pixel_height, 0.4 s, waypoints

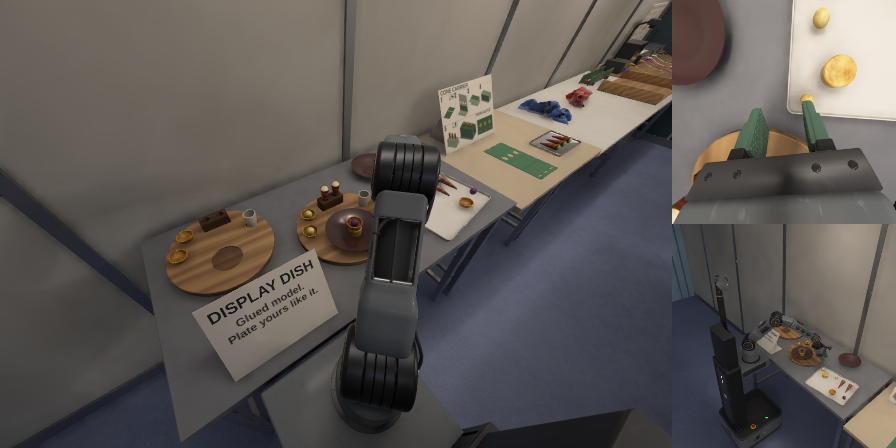R 210 552 705, 27 87 41, 83 1 -56, 44. Base. Head -35 47. Camera 657, 0 73 68, 100 0 0

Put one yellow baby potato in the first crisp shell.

R424182061502518498500 B500500500
